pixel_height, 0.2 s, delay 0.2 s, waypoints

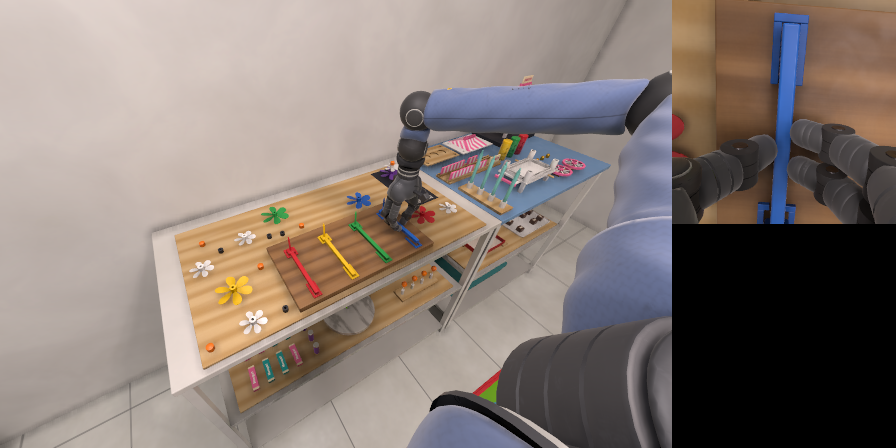R 205 599 687, 1 100 0, -86 1 -52, 8, tips 0 -17 177, 15 14 178, -15 14 178. Base. Head -28 41. Camera 660, 0 66 75, 100 0 0

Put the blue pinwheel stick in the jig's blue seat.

R398222057500500500492t500505498i500497499m500497499 B500501500
